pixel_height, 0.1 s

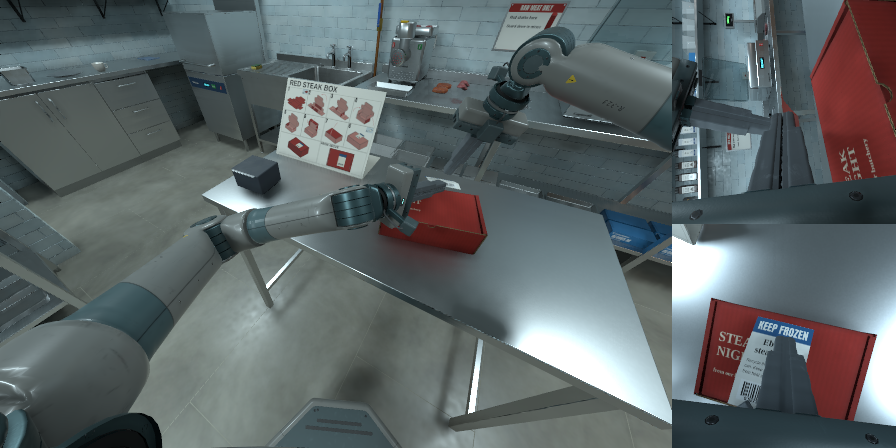R 299 314 521, -14 95 27, 96 20 -21, 0. L 248 320 450, 84 18 51, -8 97 -21, 0. Base. Head 4 45. Camera 487, 0 71 71, 100 0 0

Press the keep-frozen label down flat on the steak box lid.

R446172158501506503500 L441199131502498498499
